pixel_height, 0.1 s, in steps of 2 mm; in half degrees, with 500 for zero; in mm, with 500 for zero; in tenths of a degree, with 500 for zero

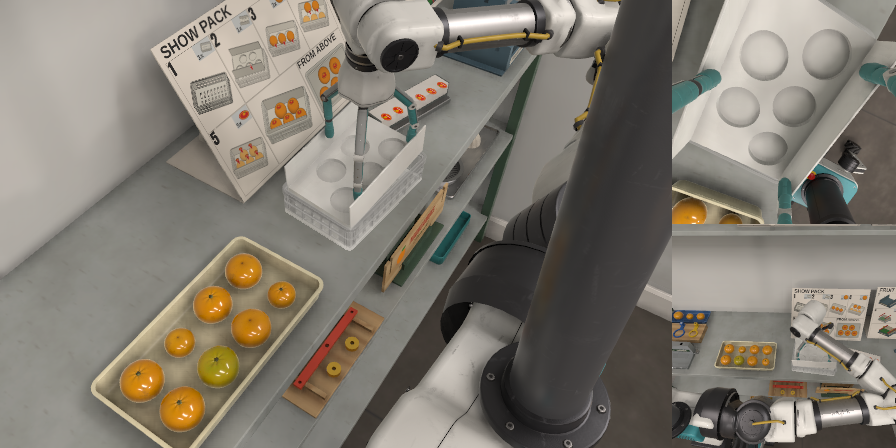R 53 667 724, 3 99 14, 78 7 -62, 148, tips 0 -73 202, 73 42 200, -73 43 200. Base. Camera 1628, 1 76 65, 100 -1 0

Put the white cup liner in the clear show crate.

R363156472490500501527t500466490i500522496m504517498 B500500500
